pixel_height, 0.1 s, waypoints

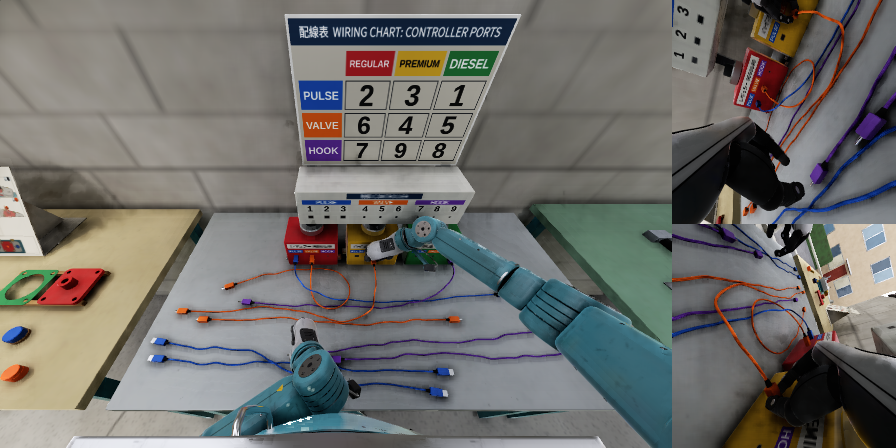R 123 599 426, -5 92 39, -99 0 -12, 1, tips 20 36 124, 17 60 125, 7 45 63. L -98 600 164, -42 91 -3, 7 0 -100, 16, tips 16 -25 124, 15 -69 125, 7 -44 74. Base. Head 0 46. Camera 662, 0 72 70, 100 0 0

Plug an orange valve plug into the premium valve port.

R374255061500492500499t500525489i504475489m500500500 L294346062501501500499t501499500i500500500m500501499 B500500500
